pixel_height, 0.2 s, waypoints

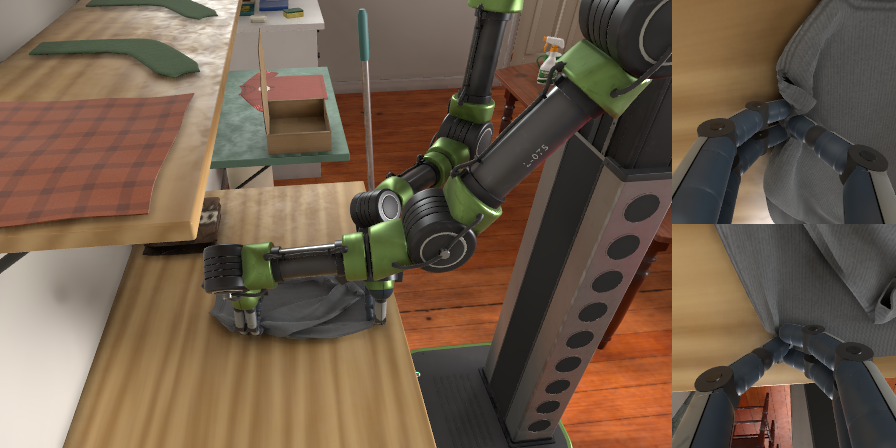R 78 766 672, 0 100 0, -11 0 99, 0, tips 0 -5 146, 12 5 146, -12 6 146. L -172 766 647, 0 100 0, 14 0 99, 0, tips 0 12 144, 12 -3 146, -12 -2 147. Base. Camera 784, 0 61 79, 100 1 0

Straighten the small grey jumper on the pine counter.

R375315019500500500500t500531479i500477487m500477487 L253325018500499500500t500472484i500523487m500524486 B500500500
